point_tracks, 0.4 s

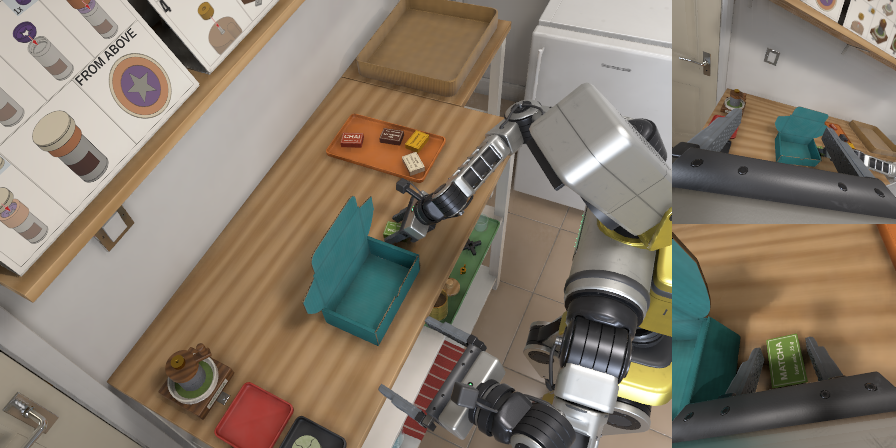R 145 12 1455, -50 32 81, 33 -79 52, 58. L 110 196 854, -68 -32 66, 59 -77 25, 110. Base. Camera 1203, -16 -59 -79
0: (423.3, 211.9, 1.359)
1: (388.7, 240.5, 1.435)
2: (397.5, 215.5, 1.476)
10: (480.2, 399.2, 0.775)
11: (435.0, 321.0, 0.870)
12: (385.2, 394.4, 0.838)
base: (0.000, 0.000, 0.000)

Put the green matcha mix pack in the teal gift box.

0: (423.6, 211.9, 1.359)
1: (390.2, 237.0, 1.441)
2: (396.6, 219.0, 1.470)
